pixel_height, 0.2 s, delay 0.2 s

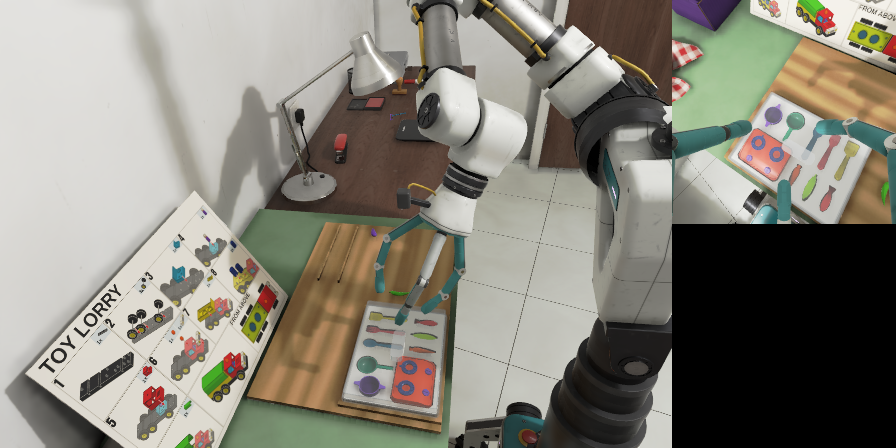R 57 535 517, -43 87 -21, 18 32 93, 78, tips 0 -46 199, 39 23 199, -39 23 199. Camera 699, -5 58 81, 100 9 0

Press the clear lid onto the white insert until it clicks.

R407289188494500512500t500500500i500500500m500500500
